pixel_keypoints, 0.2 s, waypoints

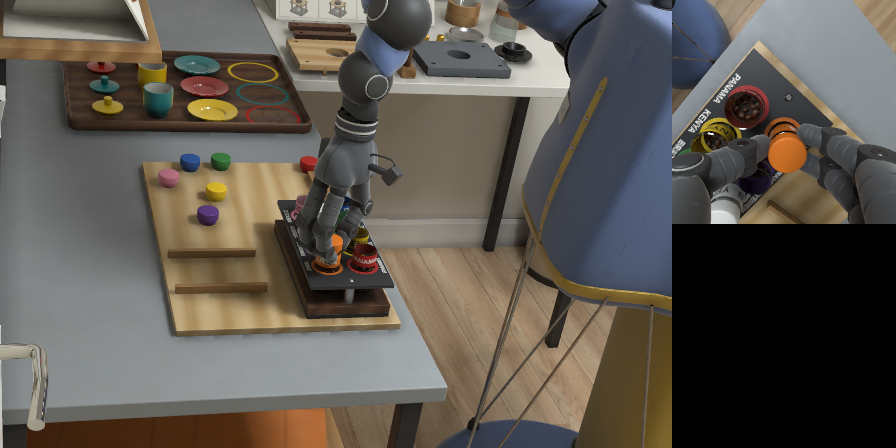R -5 29 1672, -18 88 43, -59 26 -77, 24, tips 0 -24 175, 15 22 177, -15 24 177. Base. Camera 960, 13 -86 -49

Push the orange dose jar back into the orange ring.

R511414501501520496490527502t500520492i500483494m500484495 B500500500
